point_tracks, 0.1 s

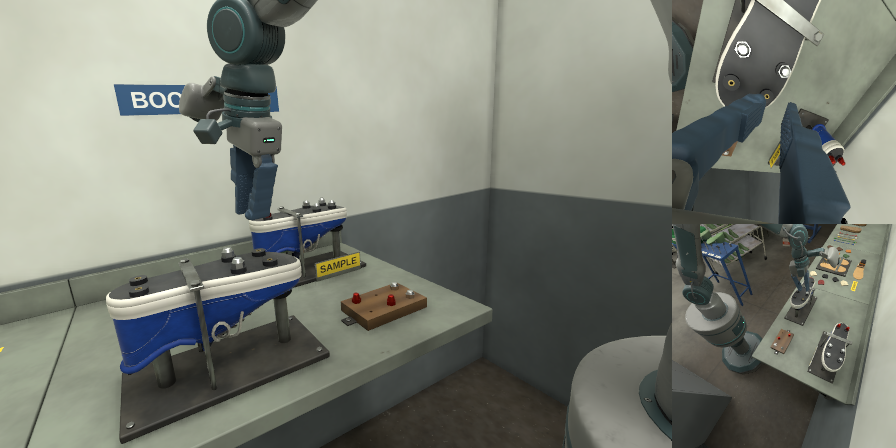R -144 -28 556, -12 88 45, -65 -41 63, 23. Camera 353, -7 -97 -25
0: (246.4, 131.7, 0.502)
1: (252.8, 210.9, 0.543)
2: (239.9, 200.9, 0.570)

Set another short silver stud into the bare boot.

0: (283.6, 131.8, 0.531)
1: (286.4, 208.0, 0.565)
2: (265.4, 201.0, 0.581)
